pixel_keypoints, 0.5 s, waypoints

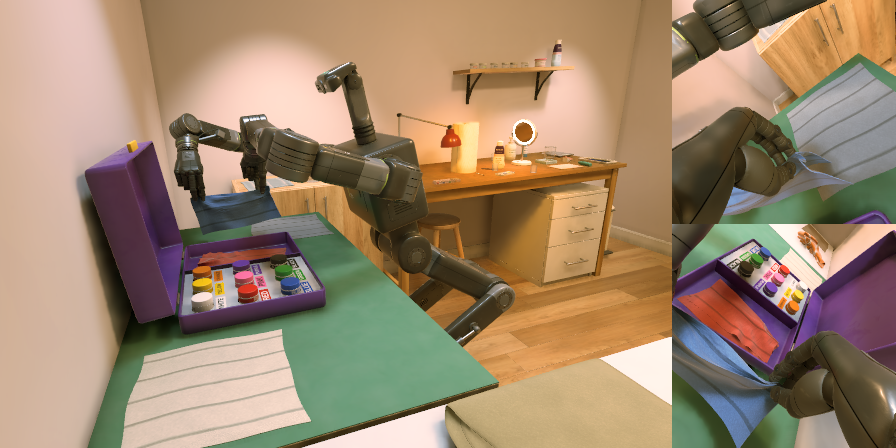R -411 -83 1197, 4 95 31, 30 29 -91, 0, tips 16 38 124, 25 52 126, 4 49 124, -11 42 56, -22 41 51. L -232 -109 1249, 4 95 31, 31 28 -91, 0, tips 15 -38 123, 23 -53 125, 5 -52 124, -10 -43 56, -22 -42 51. Base. Camera 440, -4 -95 -31

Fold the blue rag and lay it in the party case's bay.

R359398496365457496365460496t501522491i495488495m501491495r500500500l500500500 L424389497428448497427446497t502482493i498509496m500509495r500500500l501501501 B500500500
